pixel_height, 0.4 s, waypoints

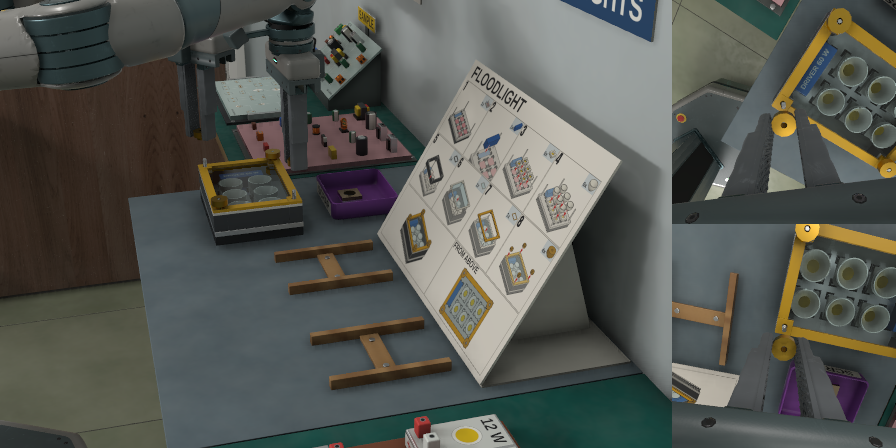R -71 532 1377, 0 100 -1, -31 1 95, 24. L -230 532 1511, 0 100 0, 81 0 -58, 24. Base. Camera 657, -1 42 91, 100 2 0

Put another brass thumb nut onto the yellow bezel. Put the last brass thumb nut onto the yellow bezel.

R293173100500483500476 L202145097500489500476 B500500500
